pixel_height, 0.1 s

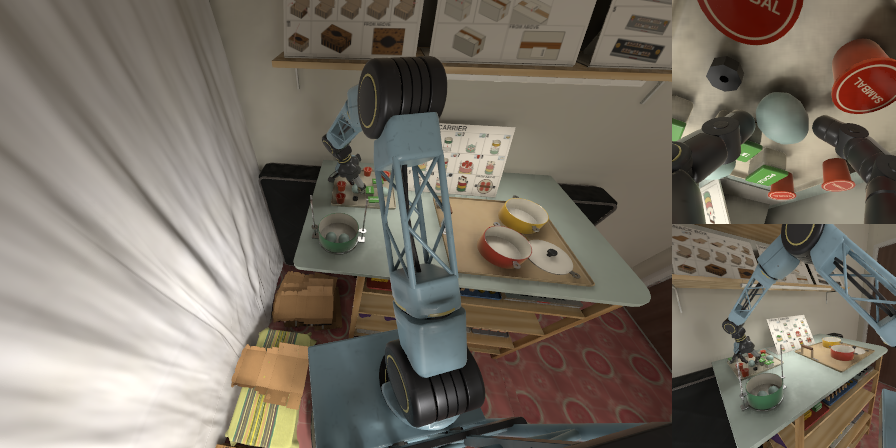R 93 656 829, 33 92 21, -52 0 85, 49, tips 0 -37 176, 30 123 159, 0 35 178, -30 124 157. Base. Camera 697, 0 74 67, 100 0 0

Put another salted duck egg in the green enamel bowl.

R355185041500500500492t500505500i500502498m500495500r500500501 B500500500
